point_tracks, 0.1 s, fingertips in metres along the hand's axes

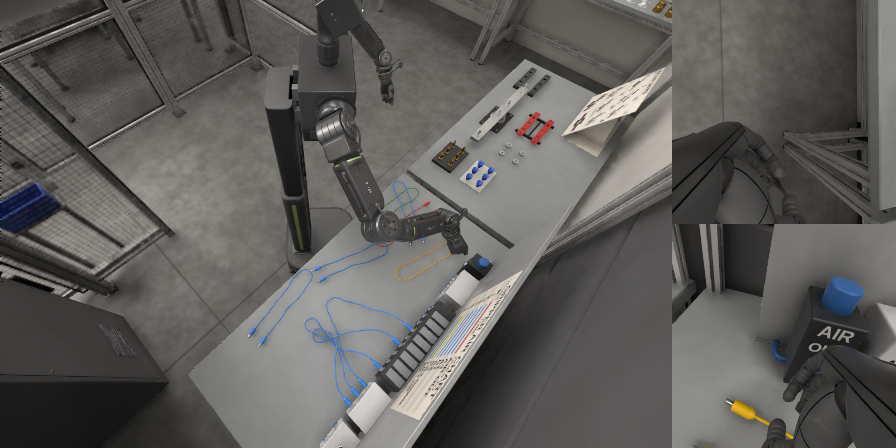R 485 85 1202, 24 15 96, 48 84 -25, 10, tips 15 23 90, 14 55 91, 6 37 62, -8 34 55, -18 33 50. L 273 -585 1469, 12 99 -11, -26 -7 -96, 10, tips 15 -23 90, 14 -56 92, 5 -37 62, -8 -34 55, -18 -33 50. Base. Camera 1160, 2 -46 -89
0: (461.6, 241.6, 1.087)
1: (454.7, 241.0, 1.206)
2: (459.0, 247.6, 1.199)
3 thumb: (0.015, 0.023, 0.090)
4 index: (0.014, 0.055, 0.091)
5 middle: (0.006, 0.037, 0.062)
6 ring: (-0.008, 0.034, 0.055)
7 little: (-0.018, 0.033, 0.050)
10: (387.8, 79.4, 1.481)
11: (390.9, 101.2, 1.454)
12: (391.4, 104.0, 1.483)
13 thumb: (0.015, -0.023, 0.090)
14 index: (0.014, -0.056, 0.092)
15 middle: (0.005, -0.037, 0.062)
16 ring: (-0.008, -0.034, 0.055)
17 little: (-0.018, -0.033, 0.050)
base: (0.000, 0.000, 0.000)

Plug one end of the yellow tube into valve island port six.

0: (459.7, 241.4, 1.121)
1: (454.7, 245.1, 1.237)
2: (459.5, 251.1, 1.225)
10: (387.8, 79.4, 1.481)
11: (390.9, 101.1, 1.454)
12: (391.4, 104.0, 1.483)
14 index: (0.014, -0.055, 0.091)
